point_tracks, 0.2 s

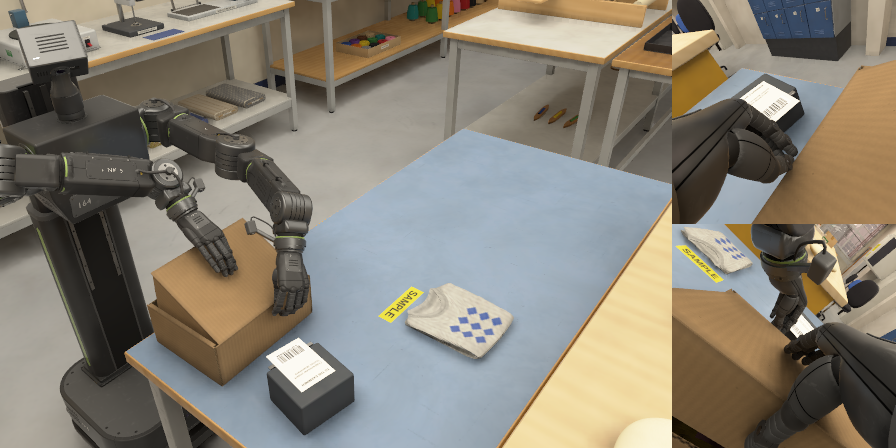R -247 78 1229, 13 87 48, 76 22 -61, 81, tips 13 -13 102, 17 88 105, 3 90 106, -11 90 102, -24 88 86. L -119 169 1183, -28 86 42, -34 -50 79, 0, tips 10 -39 102, 18 -47 106, 3 -48 105, -11 -47 102, -23 -49 91. Base. Camera 882, -4 -84 -55
0: (202.5, 209.8, 1.171)
1: (201.4, 254.1, 1.259)
2: (232.3, 266.5, 1.198)
3: (0.013, -0.013, 0.102)
4: (0.017, 0.088, 0.105)
5: (0.003, 0.090, 0.106)
6: (-0.011, 0.090, 0.102)
7: (-0.024, 0.088, 0.086)
10: (290.8, 257.0, 1.133)
11: (274.4, 303.9, 1.191)
12: (277.0, 310.0, 1.175)
13: (0.010, -0.039, 0.102)
14: (0.018, -0.047, 0.106)
15: (0.003, -0.048, 0.105)
16: (-0.011, -0.047, 0.102)
17: (-0.023, -0.049, 0.091)
base: (0.000, 0.000, 0.000)

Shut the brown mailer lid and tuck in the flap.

0: (204.0, 213.9, 1.171)
1: (204.0, 258.6, 1.257)
2: (232.8, 270.4, 1.199)
3: (0.013, 0.007, 0.107)
4: (0.017, 0.089, 0.104)
5: (0.003, 0.089, 0.105)
7: (-0.023, 0.087, 0.086)
10: (290.0, 258.8, 1.134)
11: (272.2, 302.0, 1.202)
12: (277.8, 315.2, 1.168)
13: (0.019, -0.011, 0.107)
14: (0.018, -0.047, 0.105)
15: (0.003, -0.047, 0.105)
16: (-0.011, -0.048, 0.102)
